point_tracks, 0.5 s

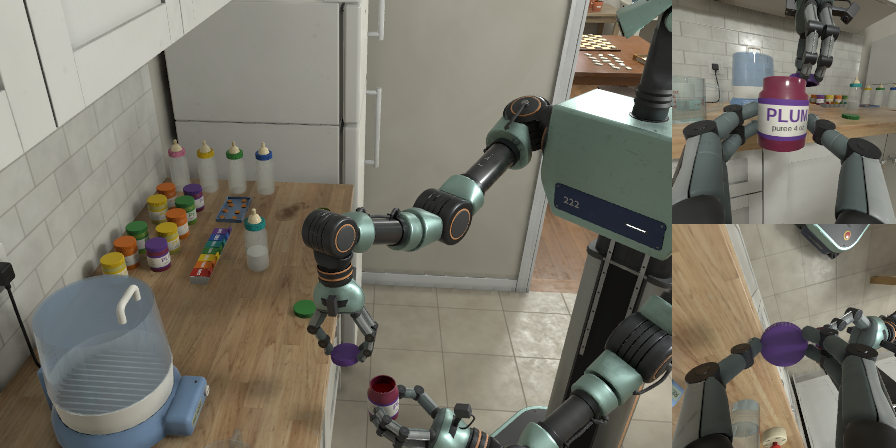R 18 225 1049, 12 90 43, 96 1 -29, 44, tips 0 -33 145, 12 27 146, -12 30 146. L 89 315 1020, -90 -40 17, 36 -46 81, 47, tips 0 31 145, 12 -33 146, -12 -33 146. Camera 1753, 0 -86 -51
0: (337.1, 291.3, 0.998)
1: (328.0, 346.4, 1.058)
2: (362.2, 349.0, 1.039)
3: (0.000, -0.033, 0.145)
4: (0.012, 0.027, 0.146)
5: (-0.012, 0.030, 0.146)
10: (449.6, 434.3, 1.000)
11: (391.3, 389.2, 1.047)
12: (380.1, 416.2, 0.993)
13: (0.000, 0.031, 0.145)
14: (0.012, -0.033, 0.146)
15: (-0.012, -0.033, 0.146)

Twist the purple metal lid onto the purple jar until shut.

0: (360.9, 306.4, 0.942)
1: (363.2, 372.9, 0.978)
2: (385.8, 358.7, 0.999)
3: (0.000, -0.009, 0.138)
4: (0.012, 0.008, 0.141)
5: (-0.012, 0.010, 0.141)
10: (449.5, 434.2, 0.999)
11: (390.1, 392.0, 1.041)
12: (381.4, 412.9, 0.999)
13: (0.000, 0.007, 0.137)
14: (0.012, -0.013, 0.141)
15: (-0.012, -0.014, 0.141)
